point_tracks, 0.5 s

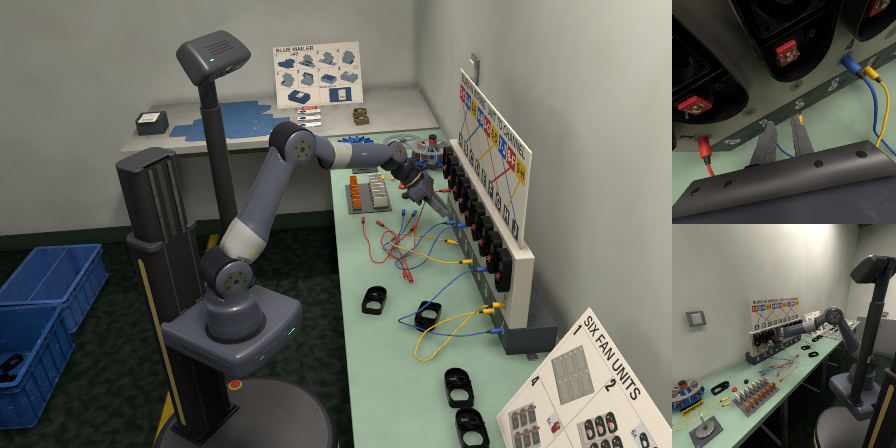R 314 -40 1762, 70 68 23, -20 50 -84, 23. Base. Camera 956, -6 -87 -49
0: (415.1, 180.6, 1.734)
1: (442.9, 205.7, 1.780)
2: (442.1, 212.7, 1.744)
base: (0.000, 0.000, 0.000)

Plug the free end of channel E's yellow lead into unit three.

0: (419.6, 191.2, 1.745)
1: (447.3, 218.6, 1.779)
2: (444.1, 225.6, 1.745)
